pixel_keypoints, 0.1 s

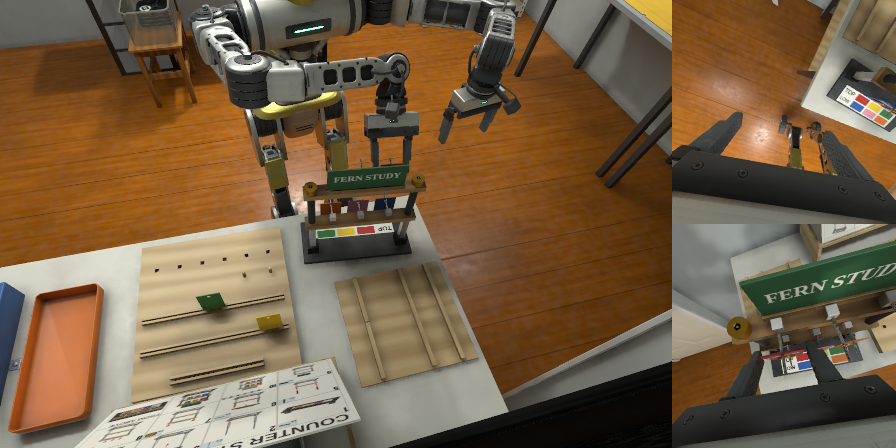R 124 -126 869, 5 93 36, -99 9 -10, 58. L 315 -227 947, -3 56 82, -92 30 -24, 110. Base. Camera 898, 3 -56 -83

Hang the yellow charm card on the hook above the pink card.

R554329496 B500500500
